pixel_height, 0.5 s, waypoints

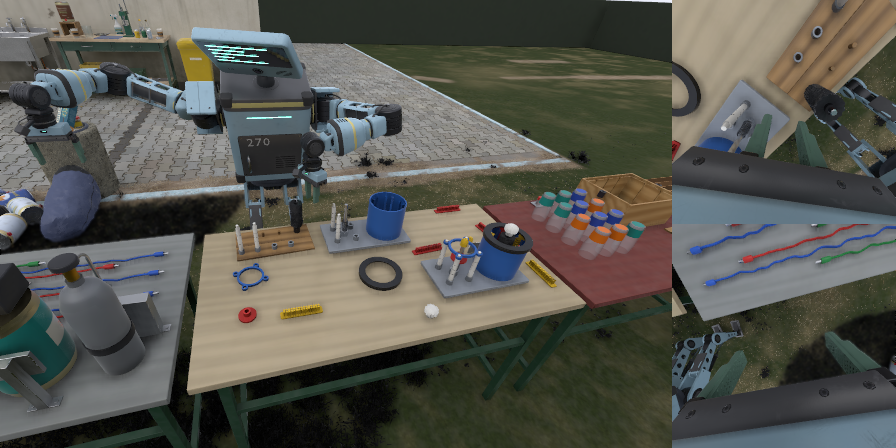R -915 504 996, 0 100 0, -97 0 -23, 110. L -62 628 1014, -1 100 -1, -67 0 74, 34. Base. Camera 833, 3 59 80, 100 -4 0

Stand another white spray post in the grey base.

R062159328500500500500 L277204200501500500500 B500500500
